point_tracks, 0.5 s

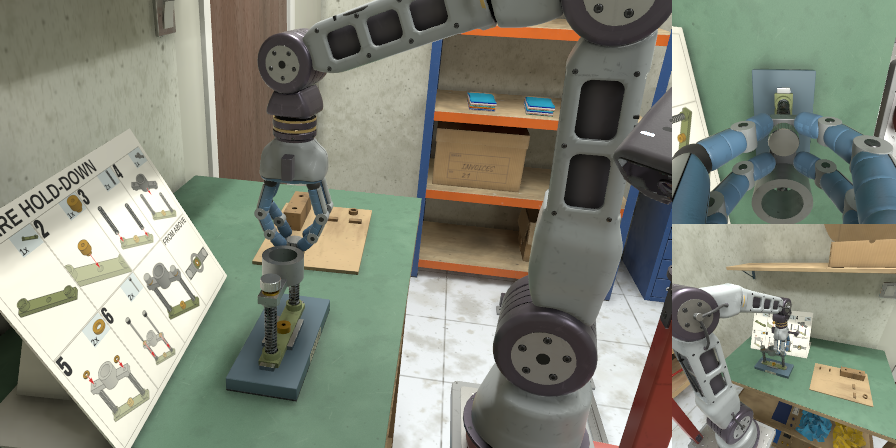R -61 16 863, -3 91 41, 99 9 -12, 16, tips 18 -16 147, 18 16 147, -18 15 147, -18 -16 147. Base. Camera 533, 3 -91 -42
0: (293.7, 156.0, 0.813)
1: (281.7, 232.8, 0.865)
2: (305.4, 235.0, 0.861)
3: (0.018, -0.016, 0.147)
4: (0.018, 0.016, 0.147)
5: (-0.018, 0.015, 0.147)
6: (-0.018, -0.016, 0.147)
base: (0.000, 0.000, 0.000)

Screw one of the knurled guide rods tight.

0: (292.9, 149.1, 0.809)
1: (280.7, 228.7, 0.854)
2: (305.1, 226.6, 0.863)
4: (0.018, 0.017, 0.147)
5: (-0.018, 0.016, 0.147)
